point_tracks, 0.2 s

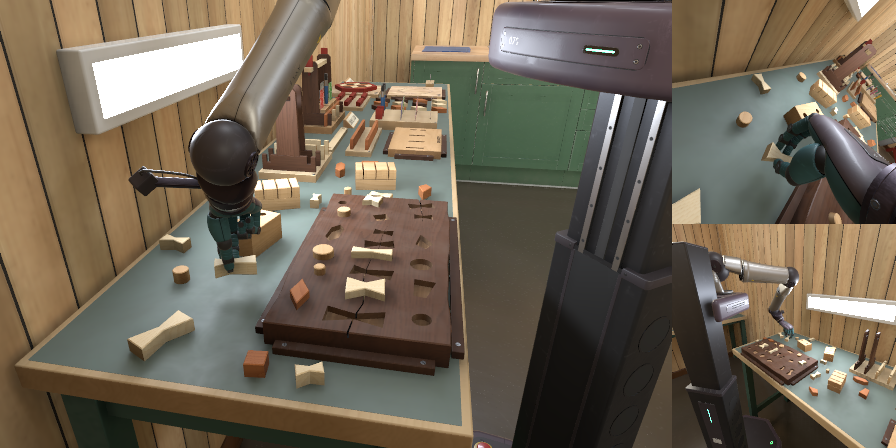R -167 56 751, 0 90 43, -19 -42 89, 10, tips 15 35 124, 24 60 125, 6 60 125, -10 41 57, -22 42 51. Base. Camera 429, -1 -90 -43
0: (220.0, 187.2, 0.700)
1: (228.1, 263.6, 0.738)
2: (228.3, 254.3, 0.765)
3: (0.015, 0.035, 0.124)
4: (0.024, 0.060, 0.125)
5: (0.006, 0.060, 0.125)
6: (-0.010, 0.041, 0.057)
7: (-0.022, 0.042, 0.051)
base: (0.000, 0.000, 0.000)

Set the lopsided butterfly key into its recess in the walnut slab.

0: (248.8, 166.7, 0.683)
1: (254.7, 244.4, 0.726)
2: (255.6, 238.3, 0.744)
3: (0.016, 0.046, 0.121)
4: (0.023, 0.055, 0.123)
5: (0.006, 0.055, 0.123)
6: (-0.011, 0.042, 0.056)
7: (-0.021, 0.042, 0.051)
